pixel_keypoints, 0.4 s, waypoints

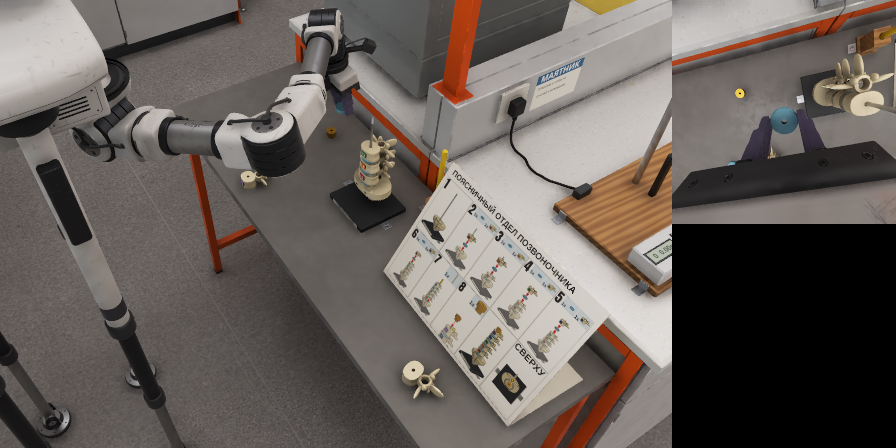R 16 -273 1506, 17 56 81, 54 63 -55, 36. Base. Camera 1171, 1 -66 -75

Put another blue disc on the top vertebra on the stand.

R509259406512315412524333412 B500500500
